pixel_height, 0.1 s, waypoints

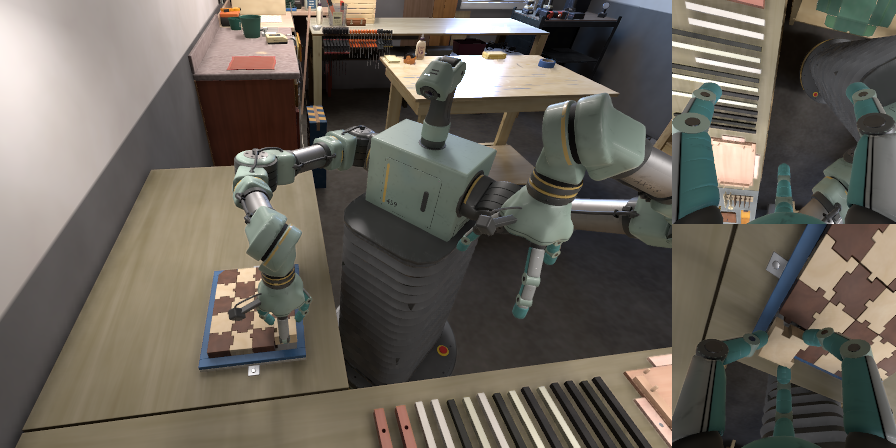R -91 629 418, 0 100 1, -15 -1 99, 46, tips 0 -29 146, 28 17 146, -28 16 147. L 294 413 386, 0 100 0, -75 0 66, 142, tips 0 82 147, 71 -41 147, -71 -41 147. Base. Camera 703, 2 64 76, 100 -3 0

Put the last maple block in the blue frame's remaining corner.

R283323074500500500485t500510497i484493495m516492494 L509267290500500500500 B500500500
